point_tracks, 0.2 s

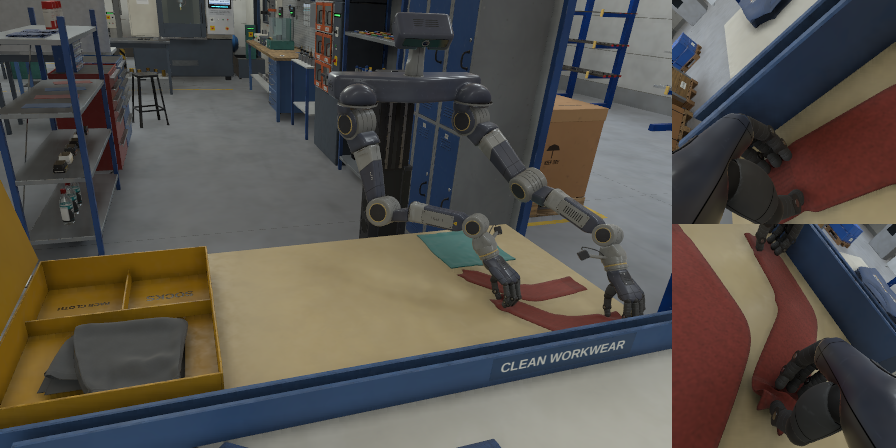R 500 223 1483, -3 91 41, 73 30 -61, 16, tips 16 37 121, 21 65 124, 4 70 124, -13 69 121, -28 71 109. L 797 268 1409, -4 91 41, -29 -40 87, 35, tips 15 -23 124, 21 -72 126, 4 -73 125, -12 -71 122, -28 -72 109. Base. Camera 809, 4 -91 -41
0: (508.1, 262.2, 1.433)
1: (495.6, 294.9, 1.494)
2: (506.7, 299.6, 1.472)
3: (0.016, 0.037, 0.121)
4: (0.021, 0.065, 0.124)
5: (0.004, 0.070, 0.124)
6: (-0.013, 0.069, 0.121)
7: (-0.028, 0.071, 0.109)
10: (625.7, 280.5, 1.360)
11: (606.6, 311.4, 1.432)
12: (621.5, 322.3, 1.385)
13: (0.015, -0.023, 0.124)
14: (0.021, -0.072, 0.126)
15: (0.004, -0.073, 0.125)
16: (-0.012, -0.071, 0.122)
17: (-0.028, -0.072, 0.109)
base: (0.000, 0.000, 0.000)

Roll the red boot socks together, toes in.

0: (508.5, 263.6, 1.434)
1: (498.0, 297.1, 1.490)
2: (504.3, 299.8, 1.478)
3: (0.019, 0.059, 0.111)
4: (0.020, 0.051, 0.120)
5: (0.004, 0.061, 0.122)
6: (-0.013, 0.065, 0.121)
7: (-0.027, 0.067, 0.109)
10: (625.6, 281.0, 1.360)
11: (610.3, 314.6, 1.421)
12: (617.3, 319.7, 1.399)
13: (0.017, -0.047, 0.117)
14: (0.021, -0.059, 0.123)
15: (0.004, -0.066, 0.124)
16: (-0.012, -0.067, 0.122)
17: (-0.028, -0.069, 0.110)
